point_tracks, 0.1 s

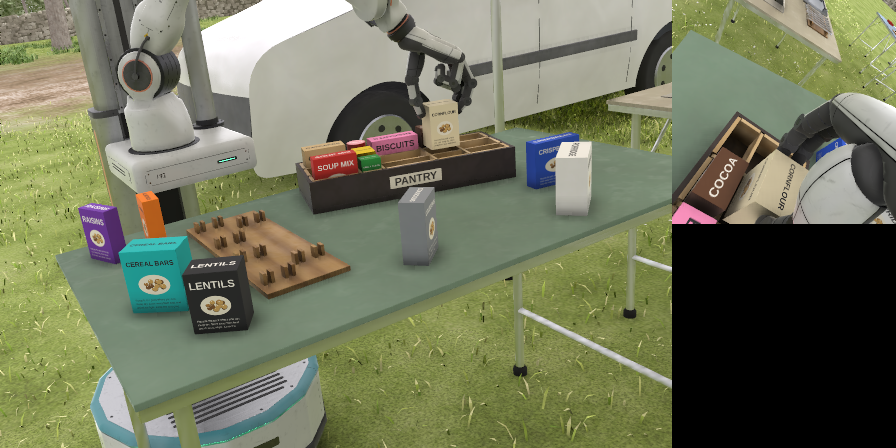R 236 -268 1571, 12 93 35, 97 -19 17, 63, tips 21 24 176, 33 108 178, 9 108 178, -15 61 80, -31 59 72. Base. Camera 491, -12 -93 -34
0: (434.5, 52.6, 1.529)
1: (420.9, 108.7, 1.564)
2: (455.0, 103.1, 1.578)
3: (0.021, 0.024, 0.176)
4: (0.033, 0.108, 0.178)
5: (0.009, 0.108, 0.178)
6: (-0.015, 0.061, 0.080)
7: (-0.031, 0.059, 0.072)
base: (0.000, 0.000, 0.000)

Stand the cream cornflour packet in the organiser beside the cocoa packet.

0: (434.7, 57.2, 1.532)
1: (424.3, 112.6, 1.569)
2: (452.2, 107.9, 1.580)
3: (0.022, 0.042, 0.174)
4: (0.032, 0.098, 0.177)
5: (0.009, 0.099, 0.176)
7: (-0.030, 0.059, 0.073)
